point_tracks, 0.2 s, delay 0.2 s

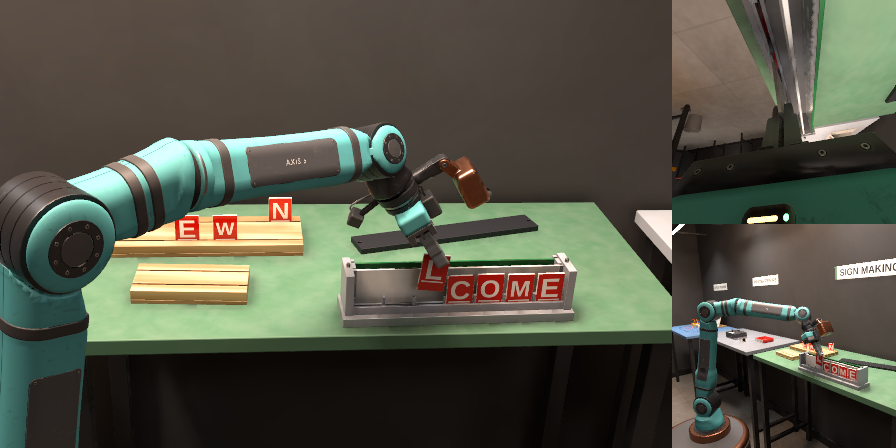R 171 56 1533, 51 75 42, -11 -43 90, 3. Base. Camera 826, 3 -90 -43
0: (403.6, 201.9, 1.482)
1: (439.8, 260.3, 1.522)
2: (437.0, 253.9, 1.543)
base: (0.000, 0.000, 0.000)

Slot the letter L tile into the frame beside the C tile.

0: (404.1, 208.9, 1.487)
1: (440.2, 266.3, 1.529)
2: (437.7, 260.6, 1.547)
